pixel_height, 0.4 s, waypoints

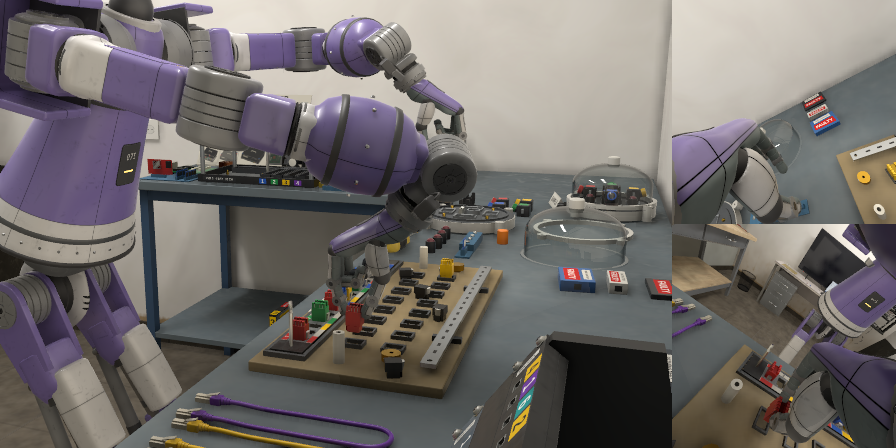R 24 316 946, -5 100 2, -94 -5 35, 6, tips 15 31 124, 16 60 125, 6 43 70, -10 40 62. L 199 165 1408, 0 100 0, -100 0 8, 19, tips 15 -23 125, 15 -70 125, 6 -43 74, -10 -40 66. Base. Camera 384, 0 21 98, 100 0 0

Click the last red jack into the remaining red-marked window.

R355279094500548500494t504533485i507468484m500500496r500500496 L440151219500500500499t500500500i500500500m500499499r500499499 B500500500
